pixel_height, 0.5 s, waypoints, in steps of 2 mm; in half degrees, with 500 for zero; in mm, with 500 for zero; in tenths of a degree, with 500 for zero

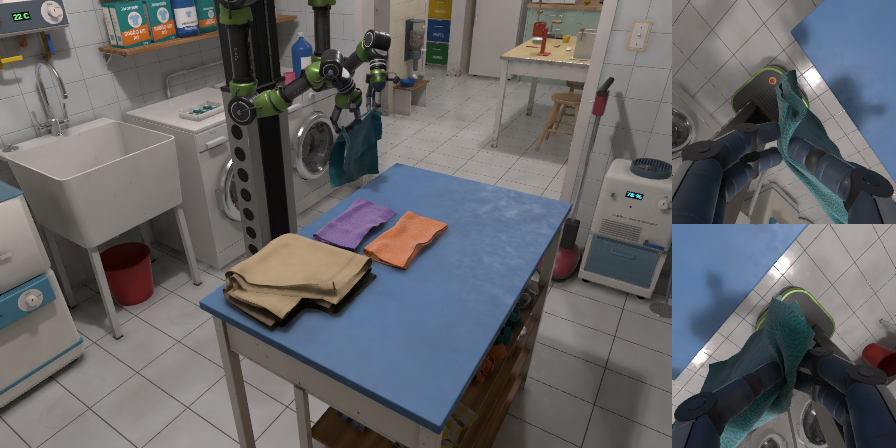R 9 571 1594, -15 98 8, -96 -13 -25, 3, tips 0 -10 142, 12 11 144, -12 10 145. L 117 549 1748, -13 99 9, 18 11 -98, 3, tips 0 11 142, 12 -11 145, -12 -8 144. Base. Camera 1638, -2 51 86, 100 3 0

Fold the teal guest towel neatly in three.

R350148506496509497497t500523487i500481491m500481491 L381125517499492495497t500474485i500519490m500516491 B500500500
